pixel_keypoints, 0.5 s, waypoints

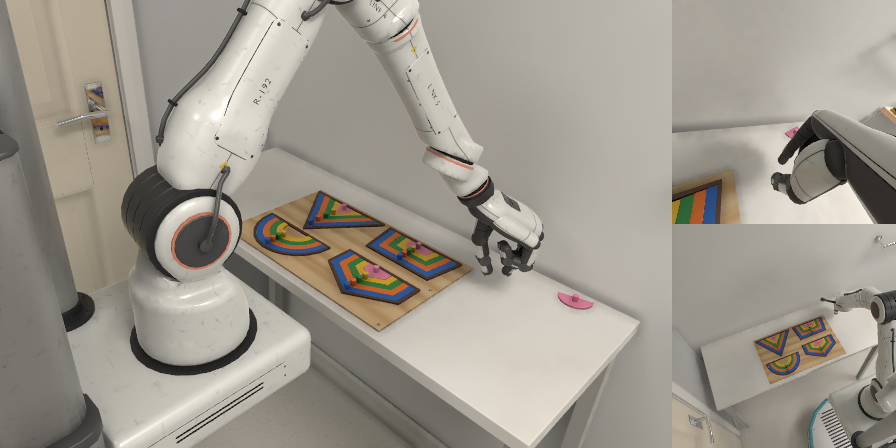R 320 85 1116, -3 81 58, 100 4 0, 5, tips 21 47 176, 22 86 178, 9 62 105, -14 57 94, -30 55 85. Base. Camera 690, 3 -86 -51

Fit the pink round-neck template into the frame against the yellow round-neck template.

R755511479731582485742584483t500500500i499500500m500500500r500500500l500500500 B500500500
